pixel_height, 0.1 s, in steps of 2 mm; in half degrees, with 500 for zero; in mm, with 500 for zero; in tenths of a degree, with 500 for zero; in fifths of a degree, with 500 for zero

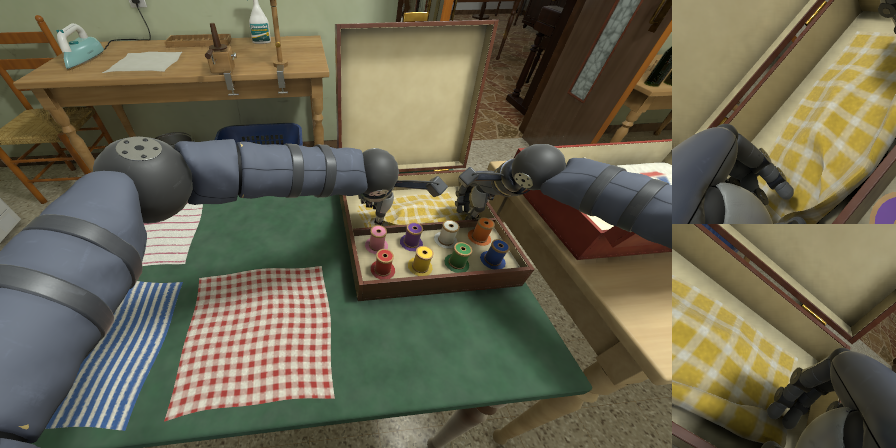R 299 481 518, 0 100 0, -10 0 99, 17, tips 15 31 124, 24 63 126, 6 63 125, -10 40 66, -22 39 60. L 98 481 500, 0 100 0, -21 0 -98, 7, tips 15 -31 125, 16 -63 125, 6 -44 74, -10 -40 66, -22 -40 59. Base. Head 2 45. Camera 1320, 0 71 71, 100 0 0

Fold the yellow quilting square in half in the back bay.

R466210421500500500501t500500500i501500499m499501500r500500500l500500500 L379216421500500500499t500500500i499499500m500500500r500500500l501501501 B500500500
